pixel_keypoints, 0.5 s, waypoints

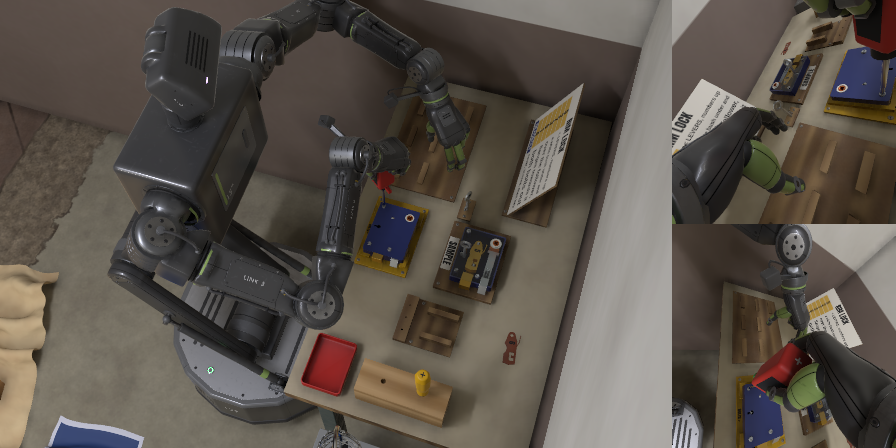R 105 -117 1821, 3 44 90, 80 -55 25, 36, tips 21 20 124, 24 72 125, 6 70 125, -10 43 56, -22 42 51. L 247 -166 1957, 7 46 88, -50 -75 43, 79, tips 15 1 124, 24 -90 125, 6 -95 125, -10 -40 66, -21 -39 60. Base. Camera 1755, -7 -47 -88

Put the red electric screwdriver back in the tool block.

R548382480538433483554419481t500536488i498481494m499485494r500499500l500500500 L620364474608397470625420480t500478500i500522500m501523500r500500500l499500500 B500500500
